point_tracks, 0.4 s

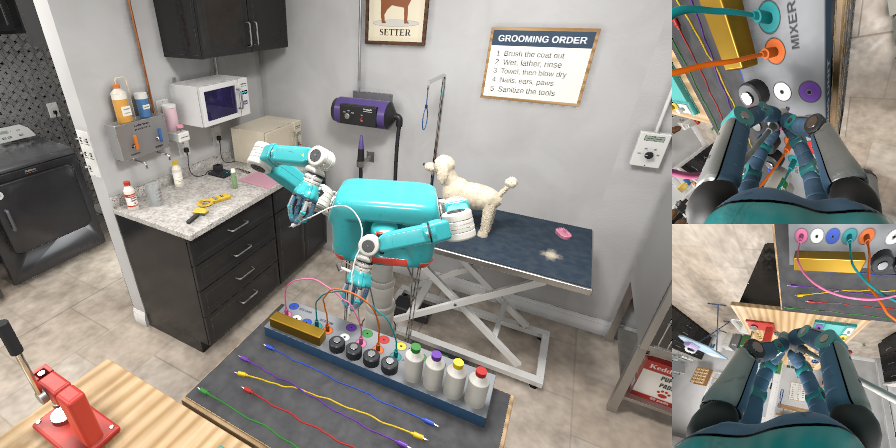R -131 -14 1287, -40 91 9, 32 23 -92, 3, tips 0 -2 122, 15 0 122, 0 15 123, -8 0 123. L 52 272 1316, -27 96 12, -15 -16 97, 5, tips 0 3 122, 13 0 121, 0 -15 122, -6 0 123. Base. Camera 1923, -1 -88 -48
0: (309.1, 184.6, 1.276)
1: (293.8, 217.8, 1.298)
2: (295.4, 219.4, 1.276)
3: (0.000, -0.002, 0.122)
4: (0.015, 0.000, 0.122)
5: (0.000, 0.015, 0.123)
6: (-0.008, 0.000, 0.123)
10: (360.6, 271.0, 1.302)
11: (349.9, 303.7, 1.329)
12: (351.4, 306.5, 1.304)
13: (0.000, 0.003, 0.122)
14: (0.013, 0.000, 0.121)
15: (0.000, -0.015, 0.122)
16: (-0.006, 0.000, 0.123)
base: (0.000, 0.000, 0.000)

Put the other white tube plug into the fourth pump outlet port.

0: (306.1, 203.3, 1.297)
1: (295.4, 236.6, 1.328)
2: (294.5, 237.8, 1.308)
3: (0.000, 0.005, 0.118)
4: (0.003, -0.001, 0.116)
5: (0.000, 0.002, 0.116)
6: (0.006, 0.000, 0.115)
10: (359.1, 277.8, 1.295)
11: (348.8, 310.8, 1.320)
12: (349.9, 313.1, 1.300)
13: (0.000, -0.020, 0.103)
14: (-0.017, -0.004, 0.099)
15: (-0.004, 0.020, 0.095)
16: (0.029, 0.000, 0.091)
